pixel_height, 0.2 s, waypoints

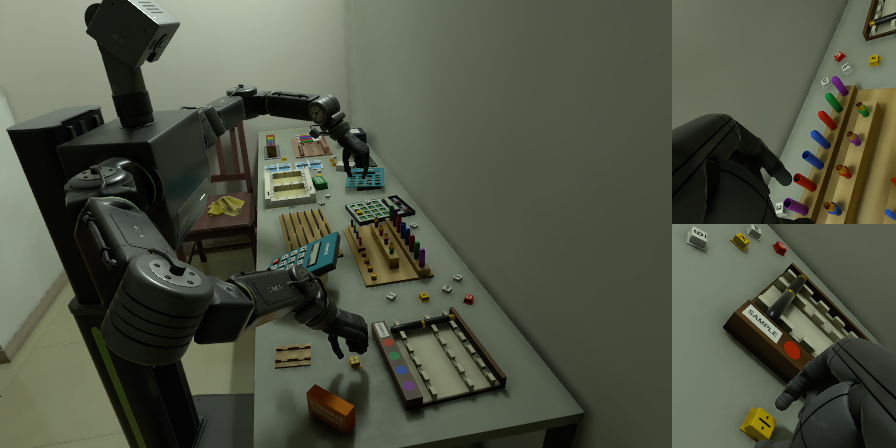R -11 605 636, 0 100 0, 98 0 21, 15, tips 12 20 104, 13 59 105, 5 36 62, -8 34 56, -18 33 50. L 31 428 1145, 0 100 0, -89 0 45, 17, tips 13 -18 105, 13 -60 106, 5 -37 62, -8 -34 56, -18 -33 50. Base. Camera 640, -3 45 89, 100 7 0

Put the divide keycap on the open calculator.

R353356020500501500499t500502500i499499500m500500500r500500500l500500500 L356174212500500500499t500500500i500501500m500500500l500500500 B500500500
